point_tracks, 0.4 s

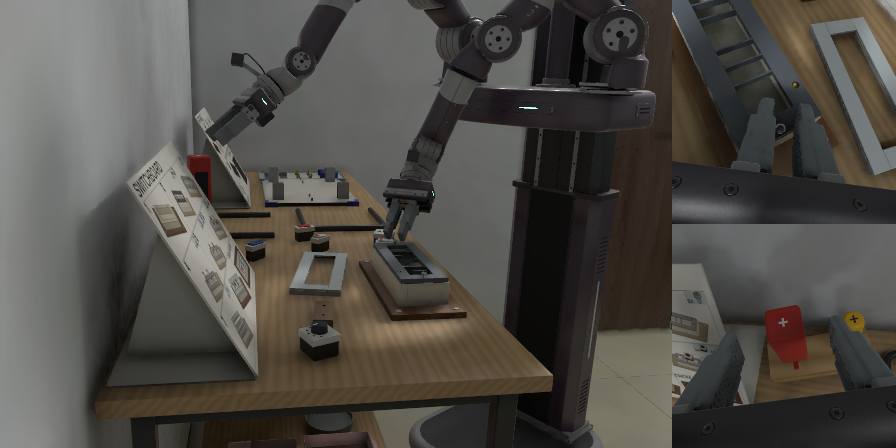R -239 -180 1212, -72 68 -15, -39 -22 89, 75. L 120 16 1212, -36 79 -50, -89 -11 45, 20. Base. Camera 398, 2 -97 -25
0: (261.0, 95.8, 1.229)
1: (222.4, 136.2, 1.169)
2: (212.2, 131.9, 1.254)
10: (411.7, 185.9, 1.272)
11: (385.4, 229.6, 1.221)
12: (403.6, 231.9, 1.203)
base: (0.000, 0.000, 0.000)

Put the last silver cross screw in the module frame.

10: (411.8, 186.4, 1.272)
11: (386.8, 230.2, 1.219)
12: (402.2, 232.2, 1.204)
